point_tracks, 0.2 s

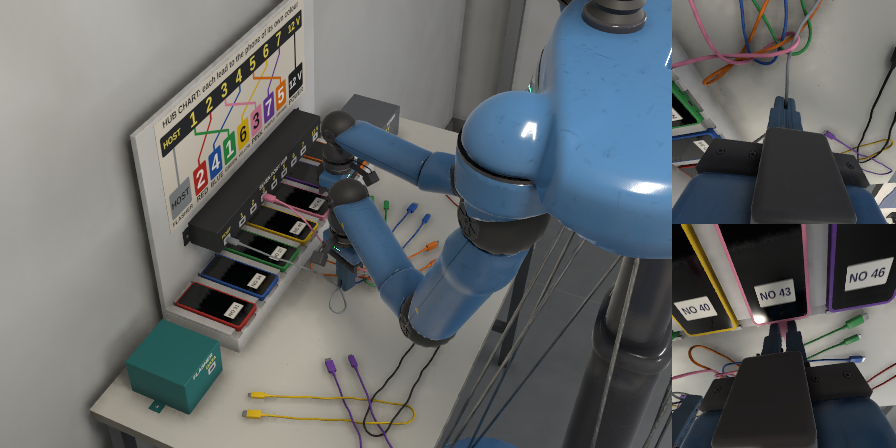R 3 -32 1959, -1 75 66, 44 -59 68, 11. L 21 118 1767, 0 74 67, 65 51 -56, 3. Base. Camera 2106, 1 -75 -66
0: (337.2, 166.7, 1.879)
1: (333.5, 212.7, 1.948)
2: (339.5, 204.7, 1.970)
10: (346.2, 237.5, 1.687)
11: (349.2, 283.8, 1.761)
12: (341.6, 277.6, 1.774)
base: (0.000, 0.000, 0.000)

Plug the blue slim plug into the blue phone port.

0: (337.4, 166.8, 1.879)
1: (334.9, 211.4, 1.952)
2: (338.8, 206.2, 1.966)
10: (342.2, 239.8, 1.659)
11: (346.1, 287.0, 1.732)
12: (337.0, 280.9, 1.745)
